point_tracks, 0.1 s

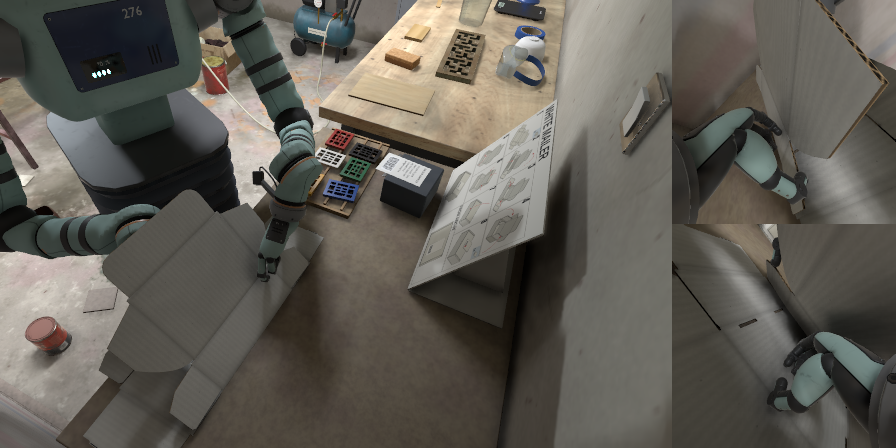R -232 144 749, -5 66 75, 96 24 -16, 9, tips 12 23 86, 15 54 87, 5 37 61. L -122 76 746, -7 56 82, 30 -78 55, 40, tips 13 -3 98, 12 -75 97, 5 -37 63. Base. Camera 665, 6 -66 -75
0: (205.0, 259.7, 0.660)
1: (211.1, 293.7, 0.751)
2: (224.5, 297.7, 0.747)
3: (0.012, 0.023, 0.086)
4: (0.015, 0.054, 0.087)
5: (0.005, 0.037, 0.061)
10: (268.4, 228.0, 0.647)
11: (279.0, 249.1, 0.762)
12: (267.1, 274.7, 0.729)
13: (0.013, -0.003, 0.098)
14: (0.012, -0.075, 0.097)
15: (0.005, -0.037, 0.063)
base: (0.000, 0.000, 0.000)

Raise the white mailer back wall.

0: (206.4, 264.0, 0.669)
1: (210.0, 296.5, 0.761)
2: (226.8, 301.6, 0.755)
3: (0.014, 0.019, 0.091)
4: (0.014, 0.060, 0.092)
10: (266.5, 229.9, 0.651)
11: (277.5, 250.1, 0.767)
12: (265.3, 275.9, 0.734)
13: (0.013, -0.003, 0.097)
14: (0.015, -0.077, 0.099)
15: (0.005, -0.037, 0.062)
